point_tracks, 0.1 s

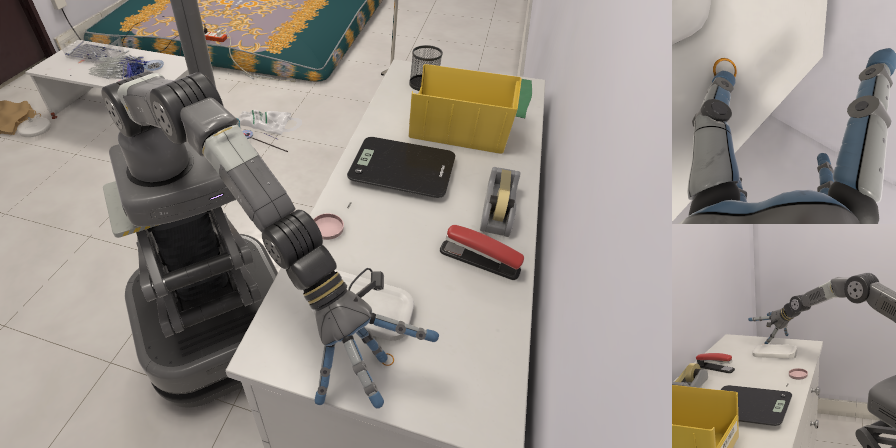R 61 214 669, 54 84 2, -14 11 -98, 126, tips 0 -71 124, 95 0 110, 0 72 123, -95 0 110. Camera 683, -2 -70 -71
0: (332.6, 302.7, 0.667)
1: (380.2, 353.9, 0.741)
2: (375.1, 398.1, 0.597)
3: (0.000, -0.071, 0.124)
4: (0.095, 0.000, 0.110)
5: (0.000, 0.072, 0.123)
6: (-0.095, 0.000, 0.110)

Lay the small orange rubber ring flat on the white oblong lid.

0: (321.6, 302.2, 0.664)
1: (366.3, 352.0, 0.745)
2: (359.7, 400.7, 0.602)
3: (0.000, -0.075, 0.122)
4: (0.097, 0.000, 0.109)
6: (-0.097, 0.000, 0.109)
